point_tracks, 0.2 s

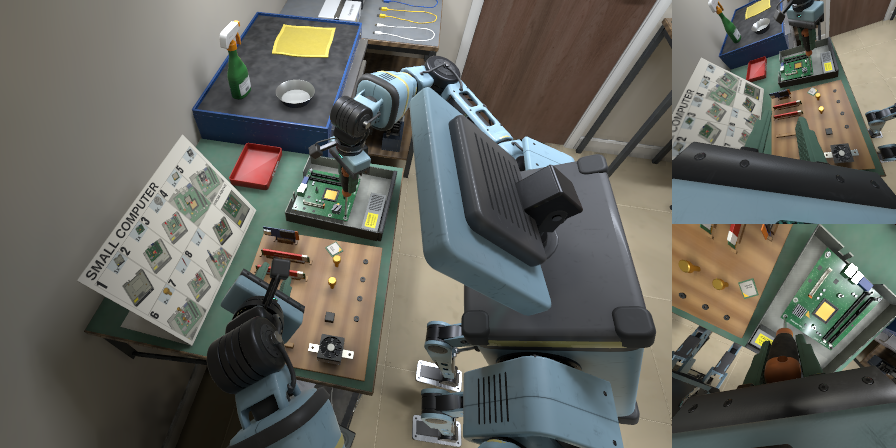R 30 -106 992, -1 61 80, -53 -68 51, 33. L -106 91 656, 0 -31 95, 81 55 18, 35. Base. Camera 911, 0 -59 -81
0: (348.7, 146.8, 0.897)
1: (352.3, 188.6, 0.979)
2: (341.3, 175.8, 1.006)
10: (260.3, 313.9, 0.542)
11: (286.8, 284.5, 0.661)
12: (259.9, 267.6, 0.651)
base: (0.000, 0.000, 0.000)

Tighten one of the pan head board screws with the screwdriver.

0: (348.1, 147.8, 0.901)
1: (347.3, 185.8, 0.990)
2: (345.2, 180.4, 1.001)
10: (259.9, 313.6, 0.542)
11: (286.5, 284.3, 0.661)
12: (259.6, 267.5, 0.651)
